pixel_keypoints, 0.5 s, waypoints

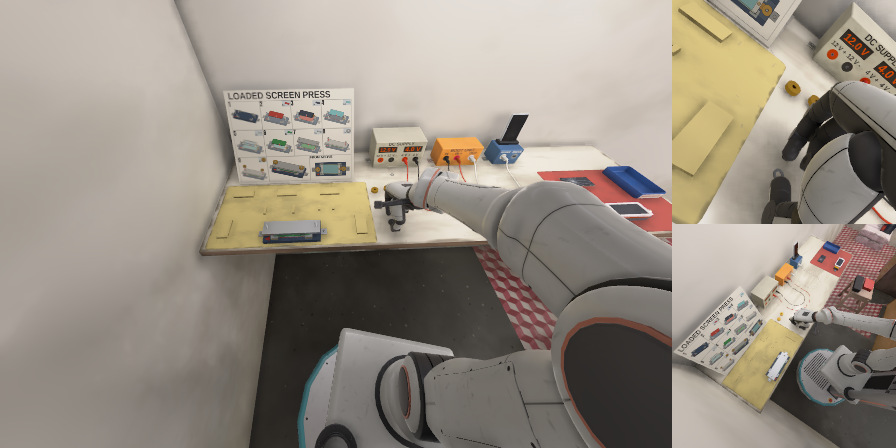R 184 -15 757, 0 62 78, -5 -78 62, 10, tips 24 44 154, 25 89 156, 9 62 106, -14 57 94, -31 56 85. Base. Camera 588, 0 -63 -78

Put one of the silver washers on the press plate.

R560457513553497516552491507t500501500i500500500m500500500r500500500l501500499 B501500500
